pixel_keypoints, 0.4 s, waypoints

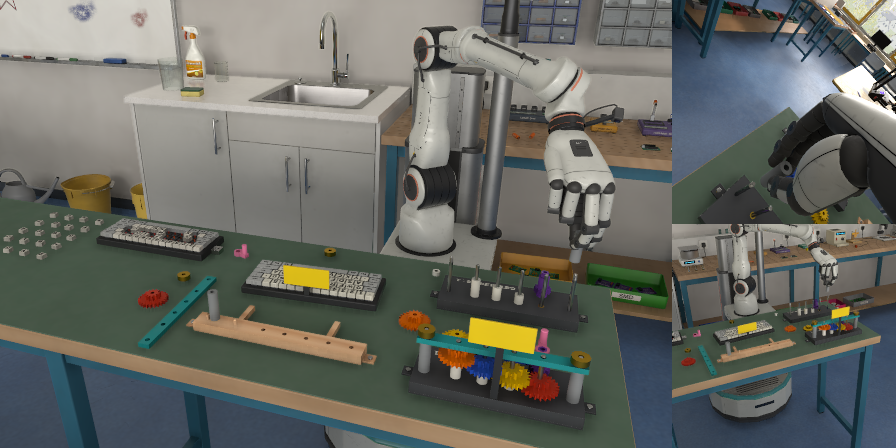R 452 24 1097, -1 93 38, 3 38 -93, 9, tips 22 50 176, 34 80 178, 9 81 178, -14 61 79, -31 59 72. Base. Camera 1513, 0 -91 -41

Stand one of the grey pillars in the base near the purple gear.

R753432503741521499746527507t499506499i499496499m499497499r500500500l501500500 B500500500
